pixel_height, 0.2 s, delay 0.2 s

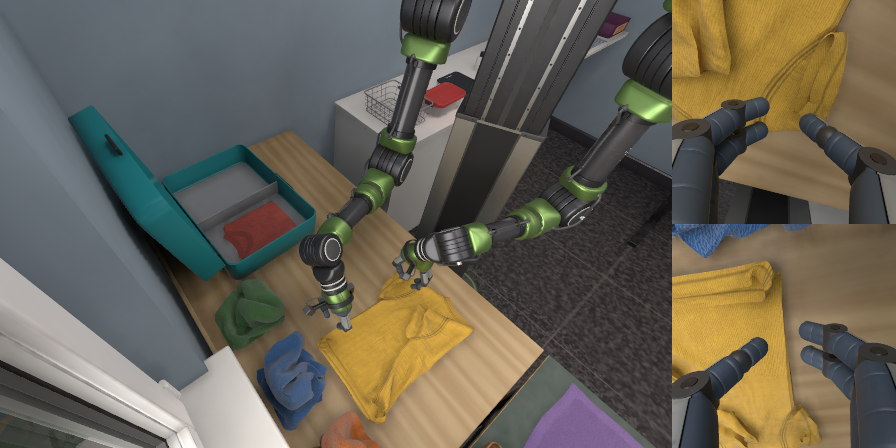R 27 859 394, 0 100 0, -55 0 83, 26, tips 0 -22 146, 12 21 147, -12 21 147. L 242 873 525, 0 100 0, -81 0 58, 25, tips 0 22 146, 12 -21 147, -12 -21 147. Base. Camera 942, 3 77 64, 100 -3 0

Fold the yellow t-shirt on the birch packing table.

R334319077501501501501t500500500i500500500m500500500 L407277065500501500501t500501500i500499500m500499500 B500500500
